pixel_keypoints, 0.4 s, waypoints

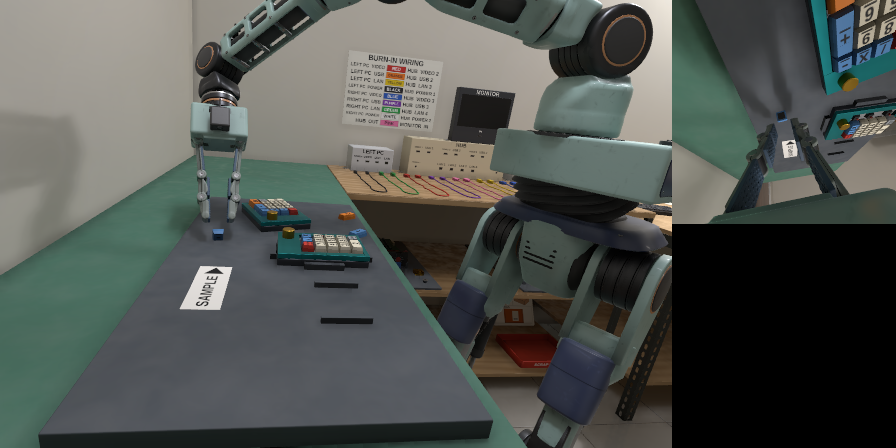R -197 -26 650, 7 96 -27, 95 1 31, 27. Camera 253, 10 -95 -29

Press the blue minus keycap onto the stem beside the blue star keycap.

R385365402369474484398475486
